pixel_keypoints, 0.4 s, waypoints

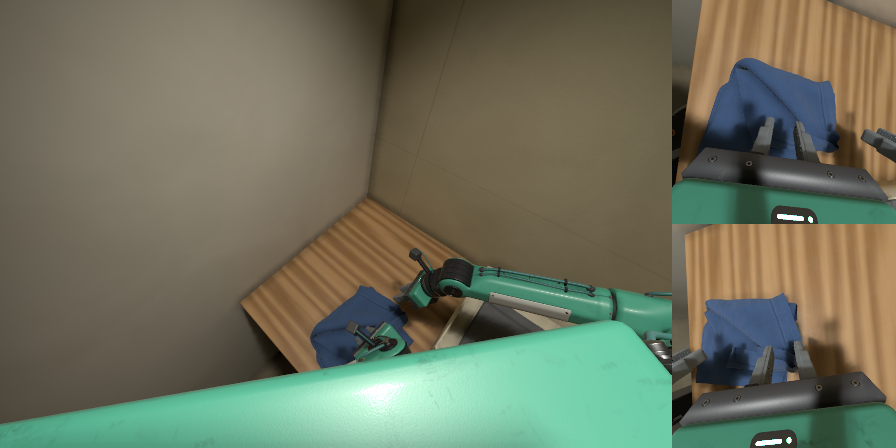R 197 212 764, -42 41 81, 62 -52 59, 30. L 79 308 694, -19 17 97, 73 -63 25, 30. Base. Head -9 52. Camera 875, 0 -62 -79

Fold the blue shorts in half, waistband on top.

R590583500559606500566590500 L541681499533651501518674497 B500500500 E501501
